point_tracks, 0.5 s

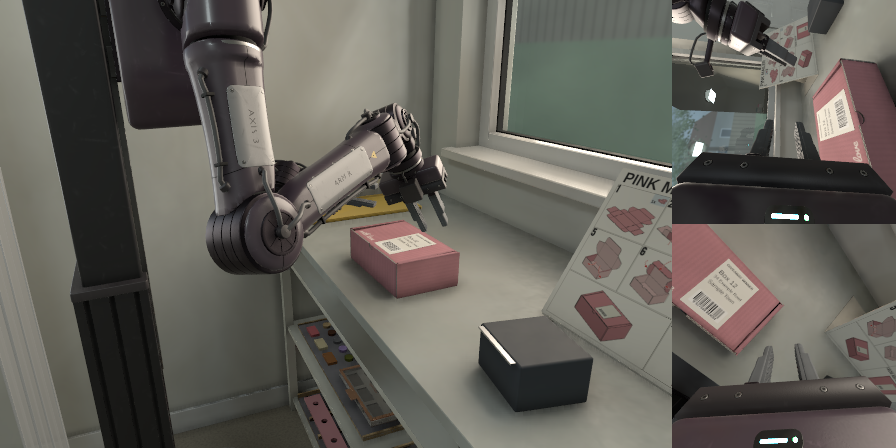R 182 -5 939, 46 76 45, 86 -26 -44, 30. L 75 -64 1079, 92 20 -34, -7 93 36, 30. Base. Camera 477, -3 -95 -32
0: (406.6, 168.6, 0.885)
1: (419.3, 223.8, 0.950)
2: (444.4, 216.9, 0.928)
10: (319.3, 184.2, 1.119)
11: (368.7, 204.6, 1.088)
12: (370.9, 182.5, 1.069)
base: (0.000, 0.000, 0.000)

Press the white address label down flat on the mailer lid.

done
